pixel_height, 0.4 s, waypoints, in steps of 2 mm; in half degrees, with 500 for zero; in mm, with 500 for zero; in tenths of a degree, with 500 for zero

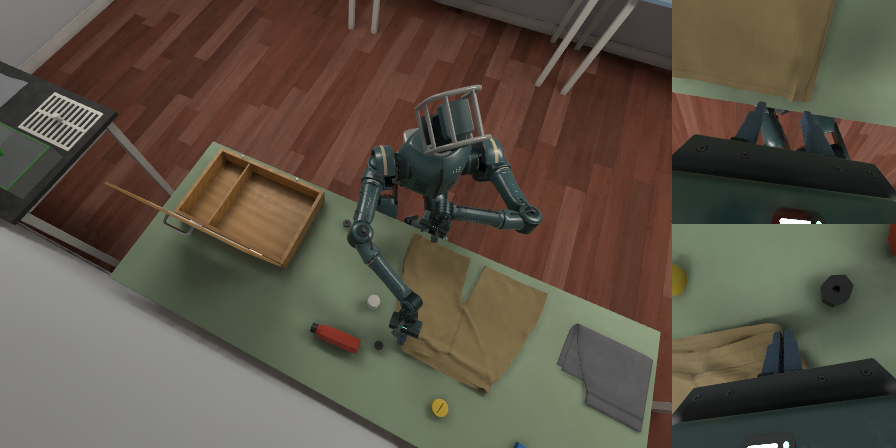R 228 1410 132, -8 85 -52, -91 15 39, 3. L 366 1336 552, 0 100 1, -87 -1 49, 49. Base. Camera 2235, -1 91 40, 100 1 0

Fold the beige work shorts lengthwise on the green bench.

R400340412500503500499 L429231450 B496484514
